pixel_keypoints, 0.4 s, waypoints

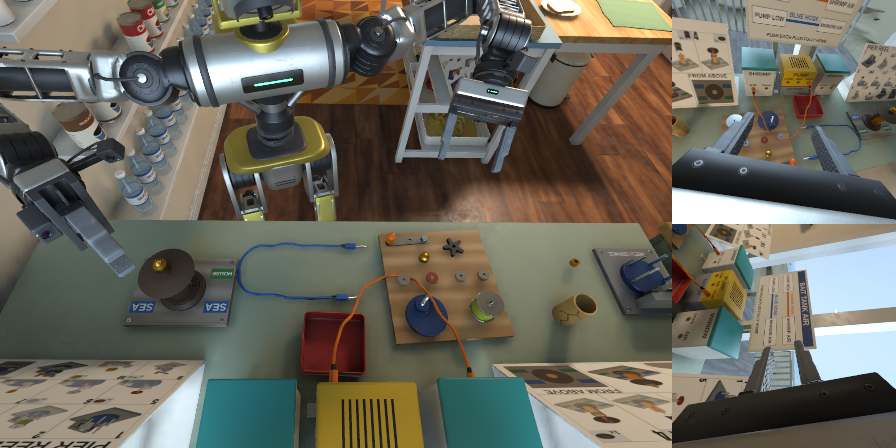R -258 39 391, 75 61 -24, 18 -54 -82, 29. L 228 -112 569, -27 96 6, -95 -27 14, 80. Base. Camera 742, 3 -54 -84

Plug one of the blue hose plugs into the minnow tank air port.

R244475510298566441308509514 L652298500603390500662412501 B500500500
